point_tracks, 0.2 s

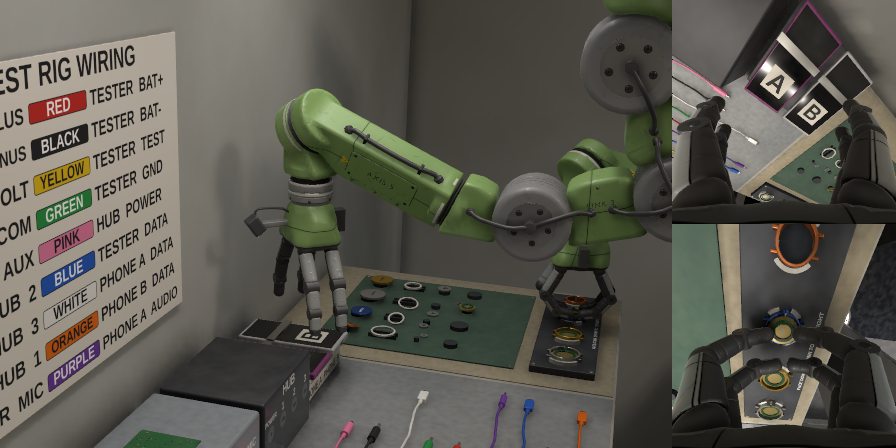R 393 154 1559, -2 96 28, 99 5 -12, 18, tips 18 -17 131, 18 17 131, -18 10 128, -18 -10 128. L -38 111 1304, -2 96 29, -37 -28 89, 126, tips 18 74 147, 18 -74 147, -18 -74 147, -18 74 147. Base. Camera 1412, 2 -96 -29
0: (579.6, 247.2, 1.525)
1: (561.4, 315.6, 1.562)
2: (584.9, 317.0, 1.557)
3: (0.018, -0.017, 0.131)
4: (0.018, 0.017, 0.131)
5: (-0.018, 0.010, 0.128)
6: (-0.018, -0.010, 0.128)
10: (309.1, 220.1, 1.269)
11: (290.3, 285.3, 1.369)
12: (326.9, 323.1, 1.239)
13: (0.018, 0.074, 0.147)
14: (0.018, -0.074, 0.147)
15: (-0.018, -0.074, 0.147)
16: (-0.018, 0.074, 0.147)
base: (0.000, 0.000, 0.000)

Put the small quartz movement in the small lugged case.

0: (579.2, 248.3, 1.526)
1: (565.4, 316.9, 1.561)
2: (580.0, 317.8, 1.559)
3: (0.018, -0.013, 0.129)
4: (0.018, 0.010, 0.128)
5: (-0.018, 0.011, 0.128)
6: (-0.018, -0.011, 0.128)
10: (309.2, 220.2, 1.268)
11: (290.3, 285.3, 1.368)
12: (326.9, 323.1, 1.239)
